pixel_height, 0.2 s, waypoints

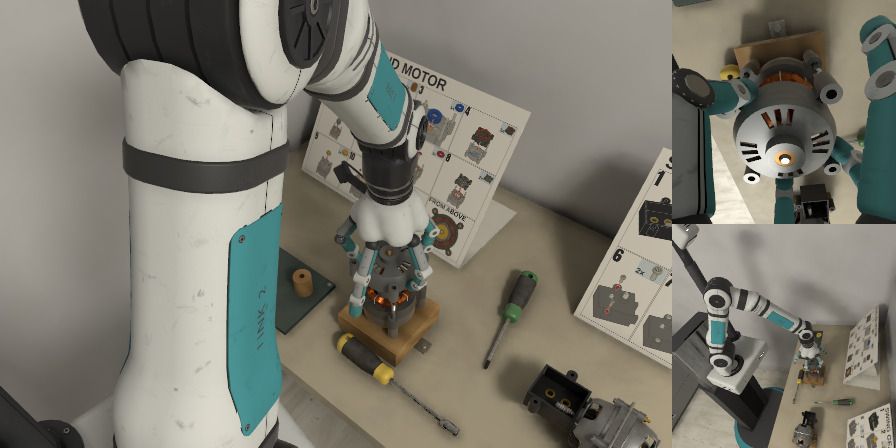R 39 656 536, 0 100 0, 97 0 -25, 78, tips 0 -47 146, 90 -29 145, 28 39 147, -27 39 146, -91 -29 145. Base. Camera 817, -4 73 69, 100 6 0

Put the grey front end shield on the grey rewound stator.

R388267149500501500485t500517495i500500500m490487496r509488496l500500500 B500500500
